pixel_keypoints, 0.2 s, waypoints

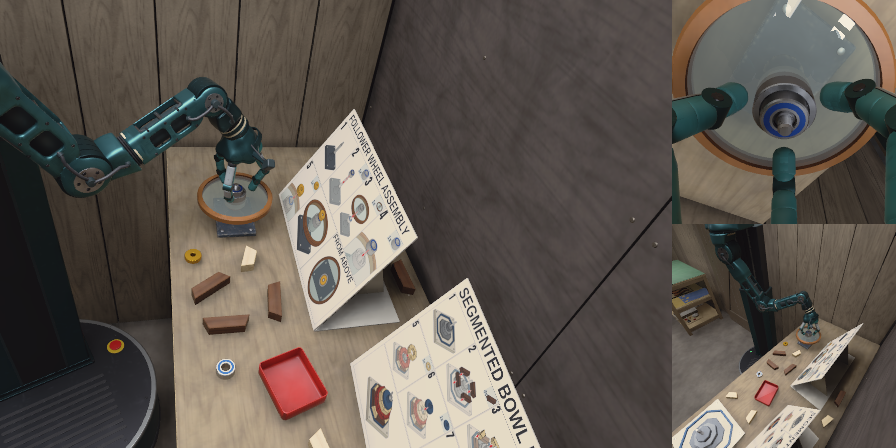R -229 -86 1180, -19 72 67, -93 9 -36, 57, tips 0 -37 152, 32 18 153, -32 18 153. Base. Camera 876, 18 -72 -67

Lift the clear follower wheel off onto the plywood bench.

R402385506414447505384450507t500500500i500500500m500500500 B500500500
